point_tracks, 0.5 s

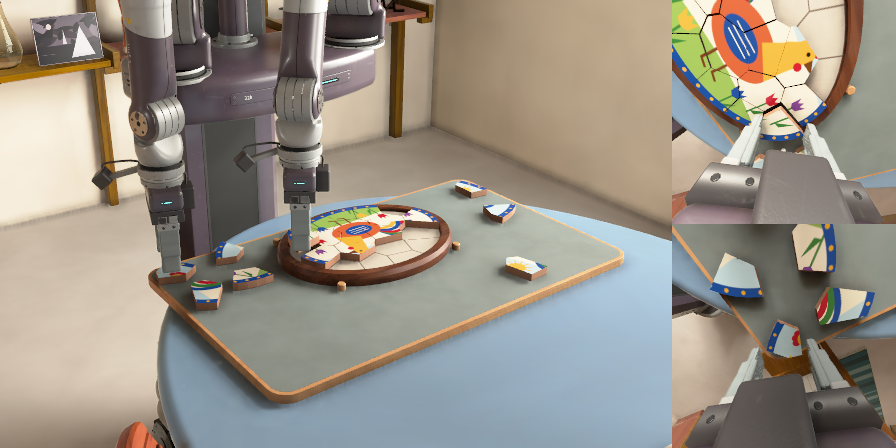R -262 47 1383, 0 91 43, 28 41 -87, 63. L -55 15 1416, 0 90 43, 2 43 -90, 59. Base. Camera 688, 0 -90 -43
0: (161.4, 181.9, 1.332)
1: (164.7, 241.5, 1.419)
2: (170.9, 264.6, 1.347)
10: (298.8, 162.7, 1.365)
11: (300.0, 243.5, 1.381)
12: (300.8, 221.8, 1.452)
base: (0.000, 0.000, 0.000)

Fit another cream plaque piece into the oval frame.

0: (163.2, 190.6, 1.339)
1: (166.8, 249.1, 1.426)
2: (172.3, 272.7, 1.354)
10: (299.8, 167.0, 1.368)
11: (301.2, 246.2, 1.388)
12: (301.6, 226.8, 1.452)
